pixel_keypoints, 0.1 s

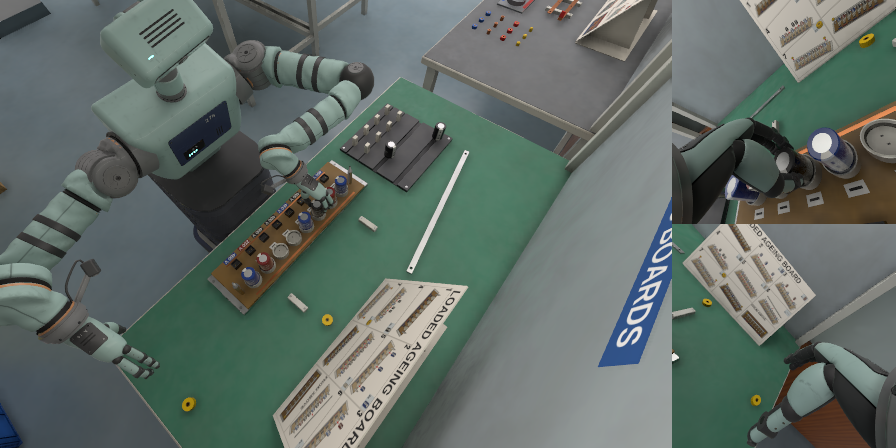R -362 225 575, 3 46 89, 77 56 -32, 81, tips 13 -10 103, 18 89 104, 3 90 105. L -53 -49 890, 3 48 88, -94 -28 18, 27, tips 12 -19 104, 20 -58 105, 4 -58 105. Base. Camera 832, -3 -46 -89

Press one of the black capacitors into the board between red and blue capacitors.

R253671500286656500317713500t500500500i500500500m500500500 L477436504476471502486476505t503476492i498513496m500512495 B500500500
